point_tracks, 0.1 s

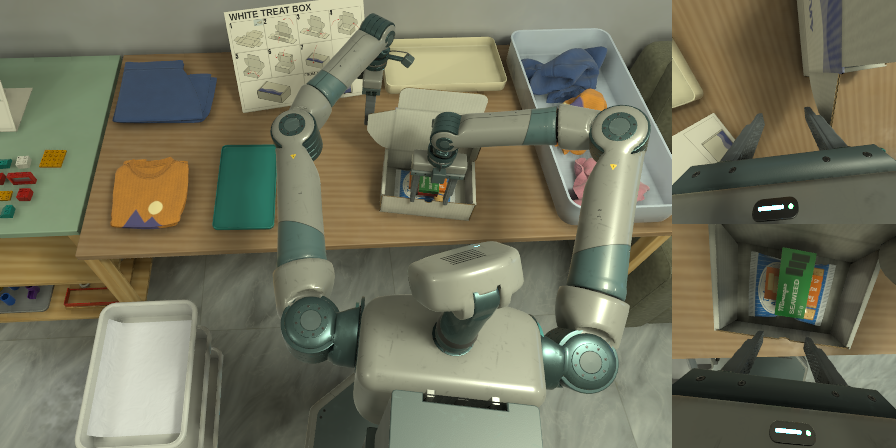R 249 -70 1378, -1 53 85, 99 10 -5, 76. L 96 -321 1453, -1 53 85, -12 84 -53, 76. Base. Camera 1981, 1 -53 -85
0: (436.0, 169.0, 1.276)
1: (410.2, 194.9, 1.381)
2: (446.1, 198.5, 1.376)
10: (372.1, 76.1, 1.351)
11: (367.6, 121.5, 1.428)
12: (370.7, 96.9, 1.478)
base: (0.000, 0.000, 0.000)

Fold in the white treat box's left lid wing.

0: (435.7, 172.1, 1.286)
1: (410.1, 197.6, 1.390)
2: (445.8, 201.2, 1.385)
10: (371.5, 79.3, 1.344)
11: (367.1, 124.8, 1.421)
12: (370.1, 99.9, 1.471)
